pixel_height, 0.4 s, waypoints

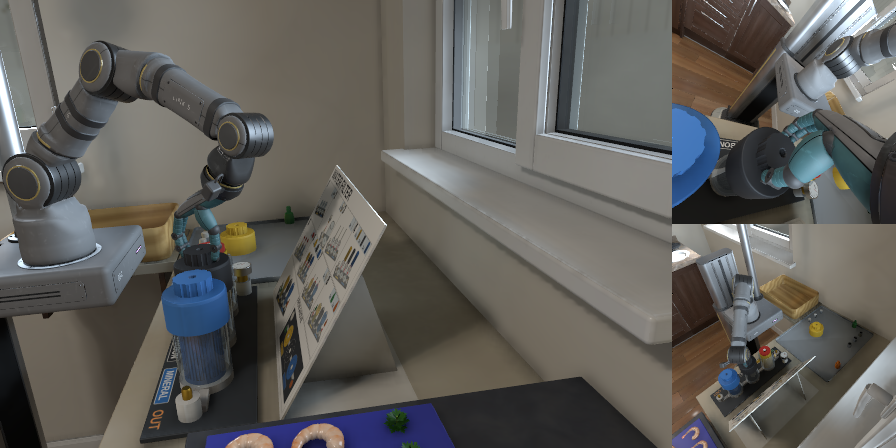R -236 271 763, 0 100 0, -90 0 45, 46, tips 11 9 104, 17 68 106, 3 68 105. Base. Camera 449, -2 29 96, 100 5 0

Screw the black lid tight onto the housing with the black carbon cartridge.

R199251178500520499485t505529494i499482497m501491498 B500500500
